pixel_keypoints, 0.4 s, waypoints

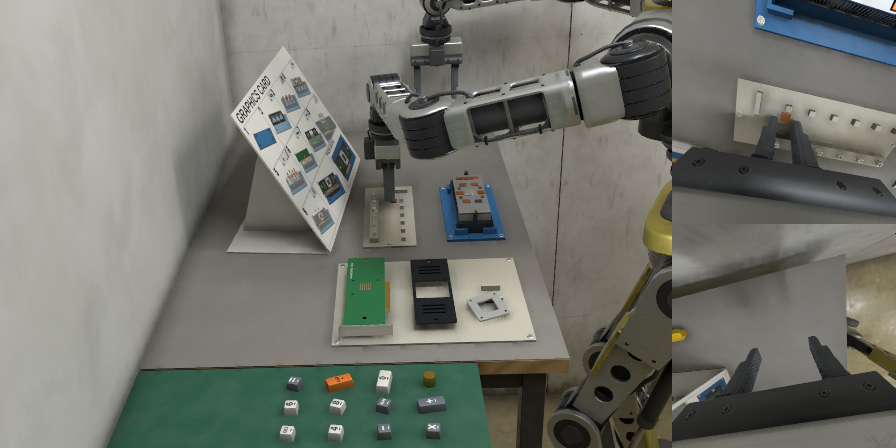R 224 -290 1833, 6 88 46, 100 -4 -7, 67. L 106 -63 1621, 7 89 46, -5 46 -88, 20. Base. Camera 722, -7 -89 -46

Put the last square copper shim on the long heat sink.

R598226500579306500618304500 L550372502 B500500500
